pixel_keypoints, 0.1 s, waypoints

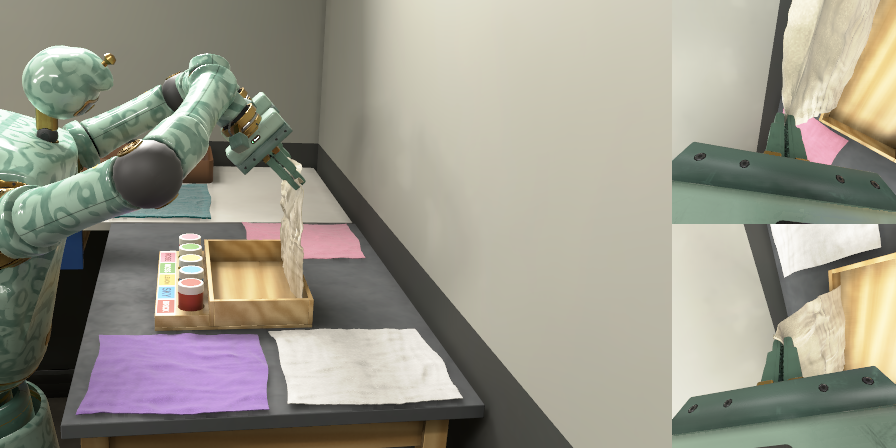R -70 -77 1379, 65 68 34, -74 67 7, 2. L -106 -134 1562, 64 68 34, -74 66 7, 2. Base. Camera 585, 6 -95 -29

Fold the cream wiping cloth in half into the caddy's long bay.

R404382505443463506435471505 L397352503424430503431424504 B500500500
